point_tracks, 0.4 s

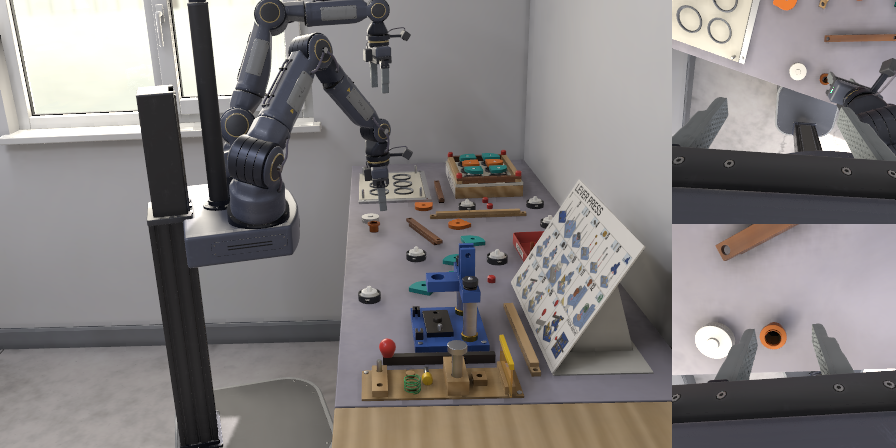R 138 -62 2126, 12 93 35, 0 36 -93, 54. L 133 -418 2181, 5 94 34, 22 32 -92, 110. Base. Camera 772, -5 -94 -34
0: (377.8, 163.3, 2.084)
1: (380.9, 198.1, 2.161)
2: (382.3, 206.4, 2.092)
10: (377.6, 44.8, 2.140)
11: (384.8, 88.5, 2.121)
12: (373.0, 82.2, 2.241)
base: (0.000, 0.000, 0.000)

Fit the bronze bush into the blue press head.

0: (370.6, 167.9, 2.109)
1: (371.9, 202.6, 2.185)
2: (372.2, 210.6, 2.115)
